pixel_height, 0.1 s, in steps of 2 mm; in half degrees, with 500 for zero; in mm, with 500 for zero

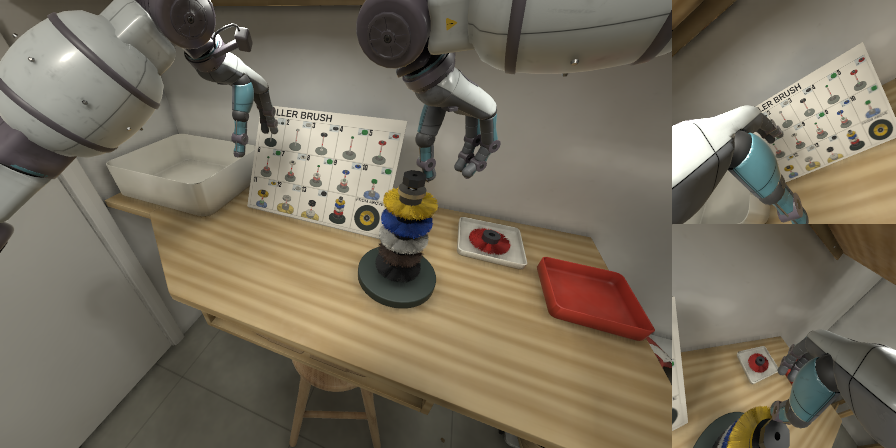R 196 211 441, 7 100 1, 97 -7 23, 46, tips 22 26 153, 34 92 155, 9 92 155. L -174 210 593, 0 100 0, -25 0 -97, 119, tips 22 14 152, 30 -130 154, 6 -130 154. Camera 1249, 0 60 80, 100 0 0

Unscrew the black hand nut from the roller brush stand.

R453174518501499499514t494486500i500500500 L257136519500500500500
